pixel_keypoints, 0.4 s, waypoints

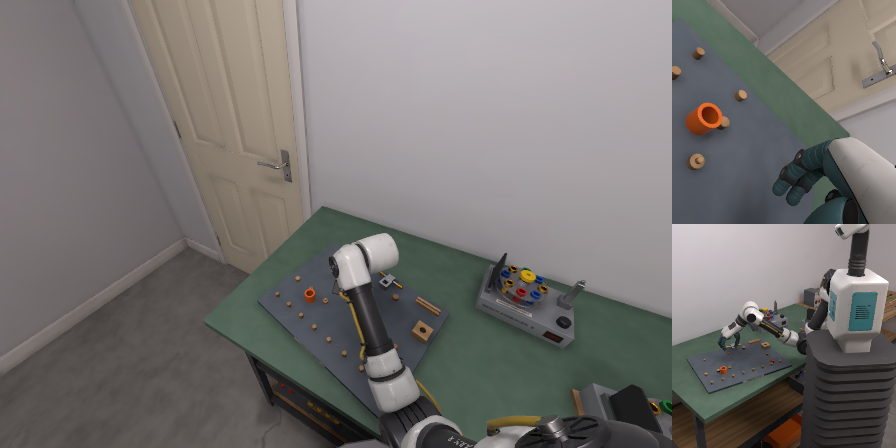R 40 147 732, 19 65 74, -67 -46 58, 41, tips 15 19 124, 23 75 125, 6 75 125, -10 40 66, -21 39 60. Base. Head -22 38. Camera 1524, 0 -78 -62

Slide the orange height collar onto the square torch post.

R470543519481593511465583486t500500500i500500500m500500500r500500501l501500500 B500500500
